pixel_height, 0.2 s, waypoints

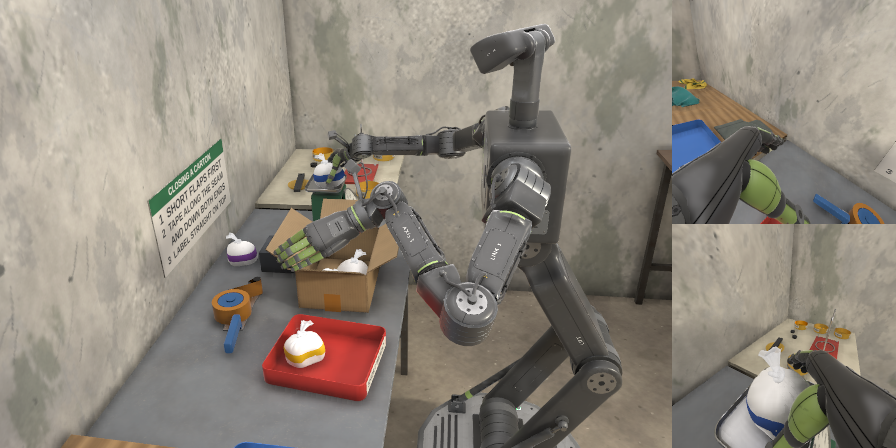R -68 739 1879, -57 81 13, 3 -13 99, 96, tips 15 -22 118, 21 116 119, 4 115 120, -13 116 116, -28 110 99. L -111 592 1079, -61 67 43, 67 13 73, 96, tips 15 12 123, 21 -106 124, 4 -106 125, -13 -107 122, -28 -104 102. Base. Camera 959, -2 45 89, 100 5 0

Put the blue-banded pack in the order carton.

R327172220t500515506i500486507m500488505r500488505l500486508 L299245367500500500500 B500500500
